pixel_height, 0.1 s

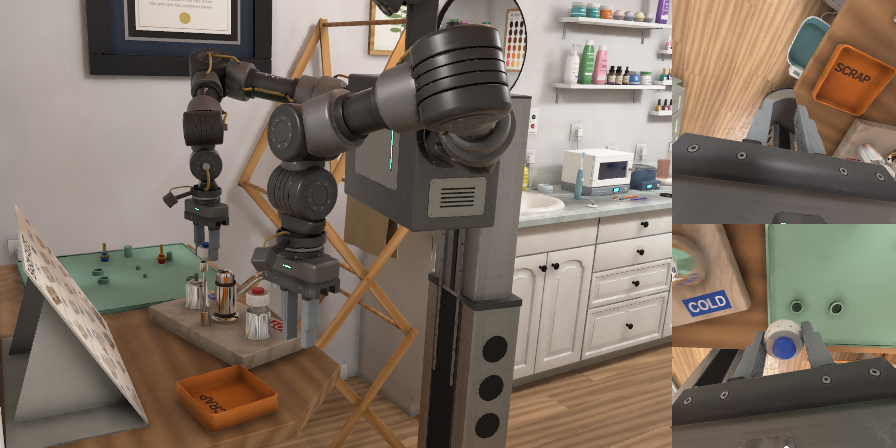R -282 448 1474, 0 100 0, -71 0 71, 43. L -40 385 884, 0 100 0, -71 0 71, 28. Base. Camera 550, 1 24 97, 100 -3 0

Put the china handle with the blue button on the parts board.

R209254083500500500490 L298333165 B500500500
